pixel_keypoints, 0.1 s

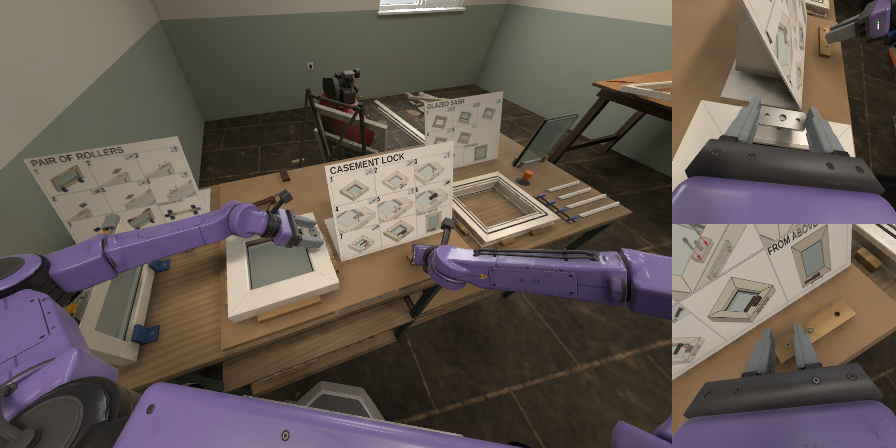R 258 75 680, 8 -7 99, 99 8 -7, 28. L -62 27 648, 77 18 62, 33 71 -62, 64. Base. Head 8 49. Camera 1496, 0 -65 -76

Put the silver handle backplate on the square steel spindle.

R598548499 L439503507482528511475500501 E501500
